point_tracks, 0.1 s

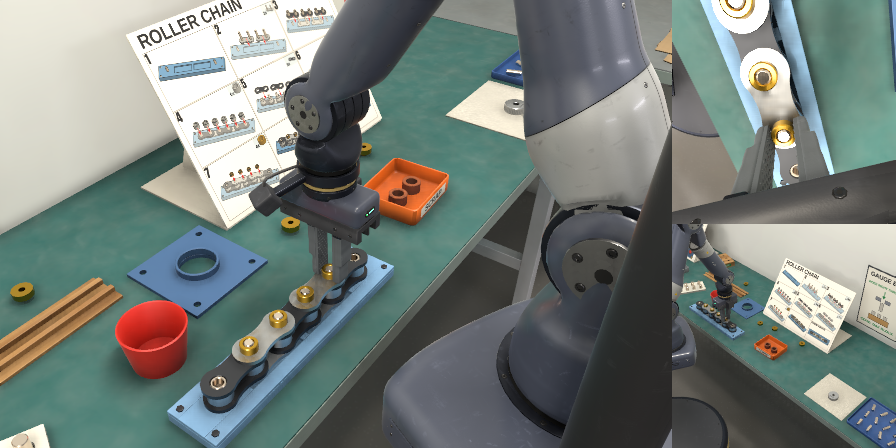R -7 53 804, 1 80 60, -81 -34 48, 20. Base. Camera 593, 0 -80 -61
0: (327.6, 184.3, 0.732)
1: (342.3, 271.9, 0.794)
2: (316.4, 259.8, 0.813)
base: (0.000, 0.000, 0.000)

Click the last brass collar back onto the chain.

0: (327.6, 182.4, 0.731)
1: (347.2, 272.5, 0.789)
2: (312.0, 256.1, 0.815)
